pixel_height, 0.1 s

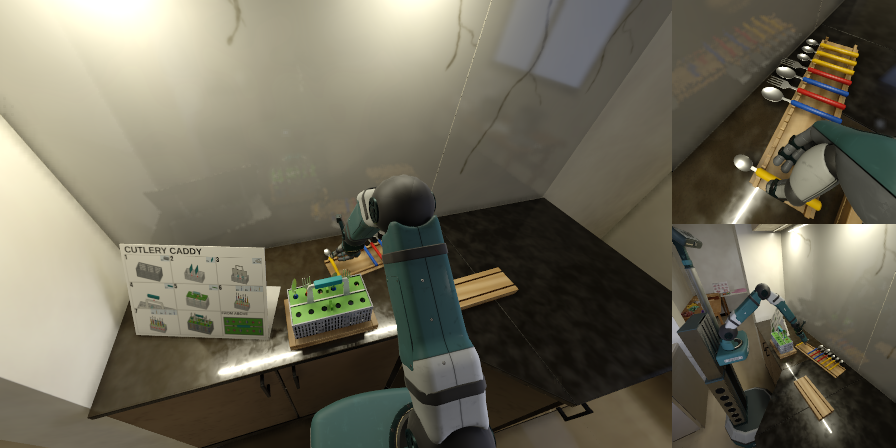R 5 757 616, -65 74 17, 74 58 34, 20, tips 15 30 125, 23 64 126, 7 64 125. Base. Camera 820, 0 69 72, 100 0 0

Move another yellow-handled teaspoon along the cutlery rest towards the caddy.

R345251071501500497500t500500500i500499500m500500500 B500500500
